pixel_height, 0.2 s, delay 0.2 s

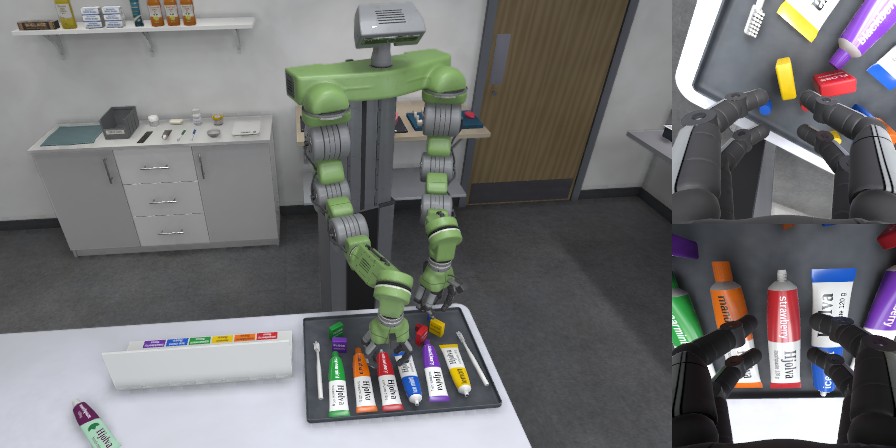R 115 938 814, -1 100 9, 100 0 9, 45, tips 18 -31 146, 18 31 146, -18 31 146, -18 -31 147. L 260 920 973, 0 100 0, -79 0 -61, 28, tips 18 21 147, 18 -22 147, -18 -22 147, -18 21 146. Base. Camera 1005, -1 55 84, 100 1 0

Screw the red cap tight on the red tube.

R384361048499500499501t500500500i500501500m500500500r500500500 L433306086t500500500i500500500m500500500r500500500 B500500500
